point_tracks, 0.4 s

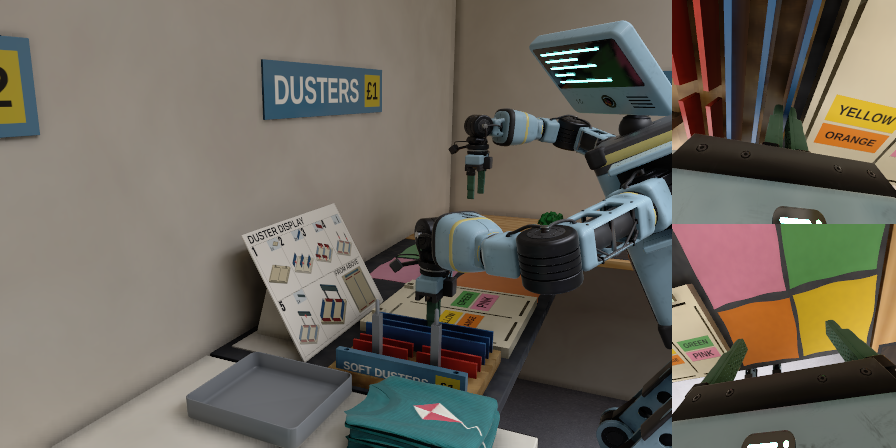R 443 -100 1833, 1 98 21, 47 -19 86, 110. L 212 223 1263, 1 98 21, 47 -19 86, 5. Base. Camera 551, -1 -98 -21
0: (476.4, 153.4, 1.808)
1: (469.4, 194.4, 1.776)
2: (480.2, 188.7, 1.889)
10: (433.7, 272.4, 1.238)
11: (434.0, 323.2, 1.274)
12: (430.3, 327.1, 1.252)
base: (0.000, 0.000, 0.000)

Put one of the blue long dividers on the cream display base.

0: (476.5, 153.4, 1.808)
1: (469.4, 194.3, 1.776)
2: (480.2, 188.6, 1.889)
10: (434.7, 254.8, 1.233)
11: (434.6, 306.7, 1.267)
12: (431.6, 309.6, 1.249)
